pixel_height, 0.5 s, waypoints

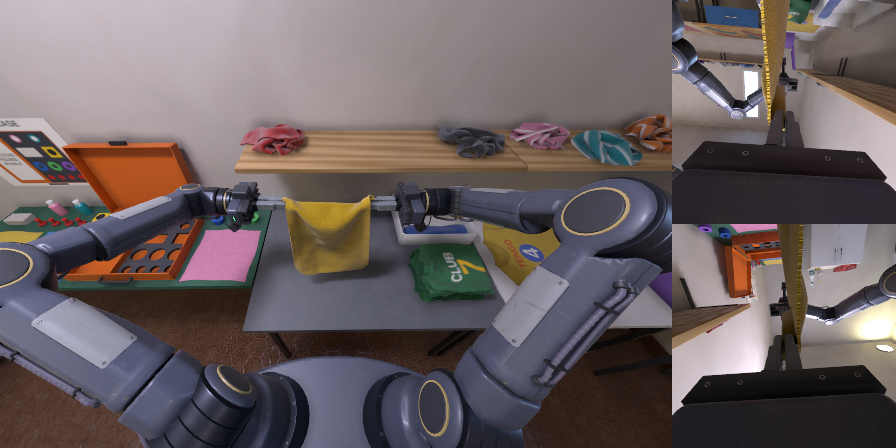R 89 393 422, -100 5 0, 0 1 -100, 4. L -136 392 422, 100 4 0, 0 -1 100, 4. Base. Head 0 48. Camera 774, 0 74 67, 100 0 0

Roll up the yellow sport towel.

R370203382500500500496 L282203383500500500496 B500500500 E501500
